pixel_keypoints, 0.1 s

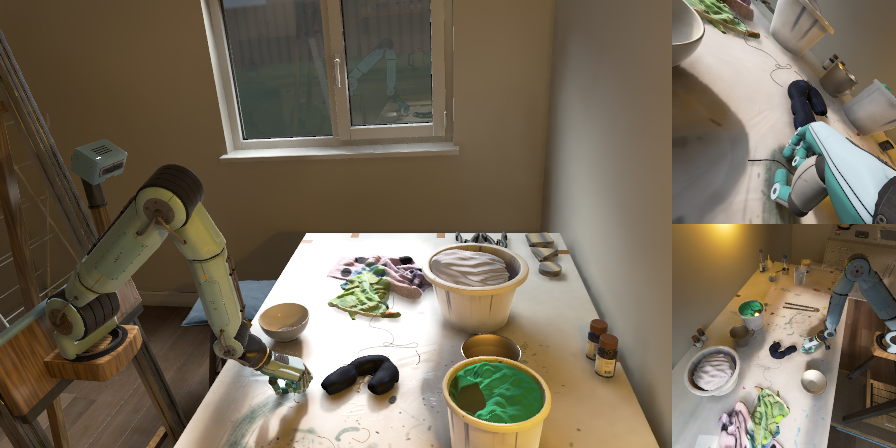R -105 423 1276, 13 91 39, 98 -19 12, 8, tips 18 31 107, 18 63 108, 6 43 74, -10 40 66, -21 39 60. Camera 868, -9 -92 -38

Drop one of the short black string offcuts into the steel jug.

R449694502t500500500i500500500m500500500r500500500l500500500
